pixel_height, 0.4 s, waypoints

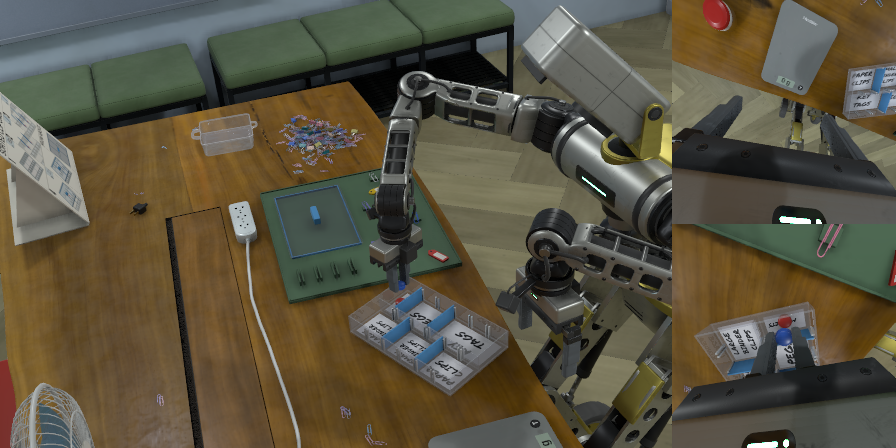R 11 1171 1435, 0 100 0, 73 0 68, 22. L 226 957 995, 0 100 0, -37 0 93, 110. Base. Camera 1238, -6 57 82, 99 10 0

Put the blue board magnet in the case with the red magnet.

R399284059500500500478 L545343280 B500500500
